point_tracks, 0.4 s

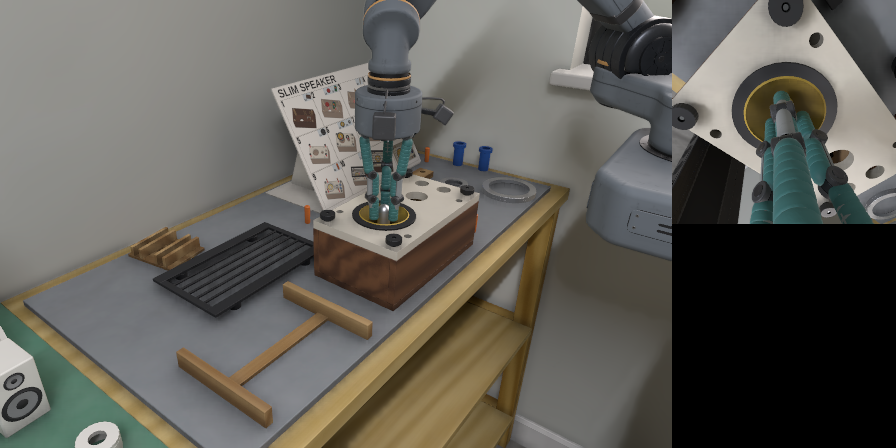R 80 -23 893, 1 88 47, -77 -29 57, 20. Base. Camera 524, 0 -89 -47
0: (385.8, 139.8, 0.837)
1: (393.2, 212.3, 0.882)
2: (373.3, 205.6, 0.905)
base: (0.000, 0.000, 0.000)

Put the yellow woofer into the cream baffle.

0: (385.8, 139.7, 0.837)
1: (395.8, 213.2, 0.879)
2: (370.9, 204.8, 0.908)
